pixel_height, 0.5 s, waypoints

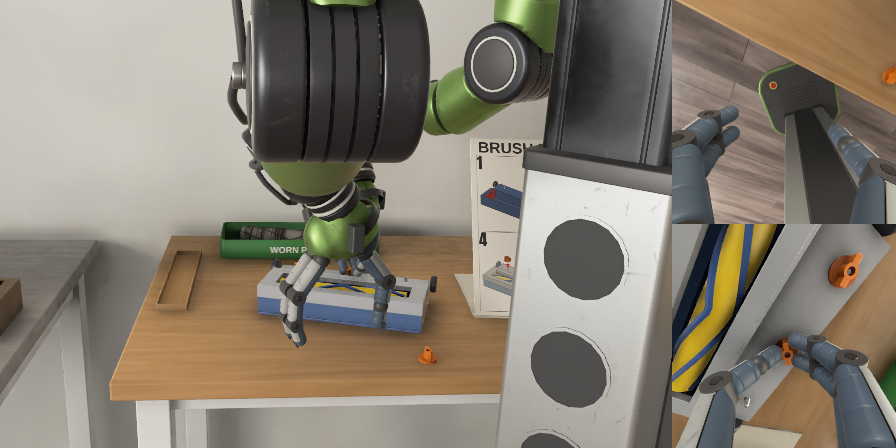R 43 420 1133, -3 100 6, -45 -7 89, 7, tips 0 -10 144, 12 13 147, -12 14 147. L 14 363 786, -1 100 -1, 90 2 43, 92, tips 0 55 146, 12 -54 147, -12 -54 147. Base. Camera 474, 1 29 96, 100 -3 0

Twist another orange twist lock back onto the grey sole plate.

R353266054499543500493t500518491i500483492m500484493 L337322111500500500501t500500500i500499500m500499500 B500500500
